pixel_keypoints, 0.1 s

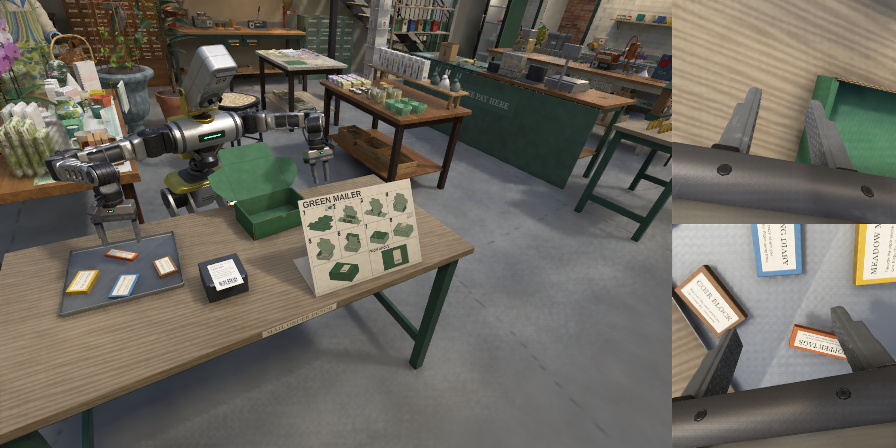R -649 48 1068, -1 89 45, -96 12 -26, 80. L -58 -177 1396, 12 94 33, -80 29 -52, 40. Base. Camera 806, 7 -82 -56

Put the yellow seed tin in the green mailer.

R256482479286534480249538483 L480387500 B500500500
